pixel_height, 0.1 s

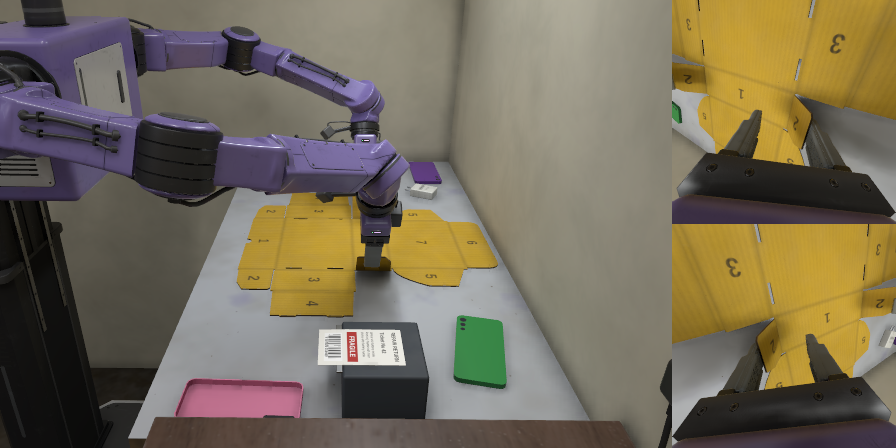R 71 482 917, 0 89 45, 0 -45 89, 59. L 70 482 1190, 1 89 -45, 0 45 89, 60. Base. Camera 548, 0 43 90, 100 -1 0

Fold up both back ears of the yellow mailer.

R369233068506500500499 L365197068494500500499 B500500500
